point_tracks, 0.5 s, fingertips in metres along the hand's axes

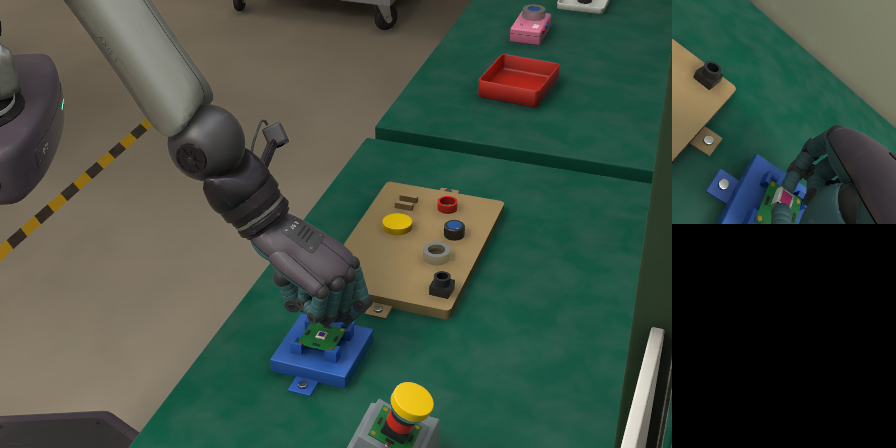R -12 105 1201, 3 84 54, 93 18 -33, 4, tips 18 33 106, 18 59 108, 6 45 63, -10 42 56, -22 42 51. Camera 1577, -3 -84 -54
0: (319.8, 227.6, 1.136)
1: (313.6, 319.0, 1.205)
2: (334.0, 323.6, 1.197)
3 thumb: (0.018, 0.033, 0.106)
4 index: (0.018, 0.059, 0.108)
5 middle: (0.006, 0.045, 0.063)
6 ring: (-0.010, 0.042, 0.056)
7 little: (-0.022, 0.042, 0.051)

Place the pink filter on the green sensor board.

0: (317.0, 238.9, 1.131)
1: (312.5, 330.4, 1.199)
2: (330.0, 334.4, 1.193)
3 thumb: (0.018, 0.038, 0.103)
4 index: (0.019, 0.053, 0.104)
6 ring: (-0.010, 0.042, 0.057)
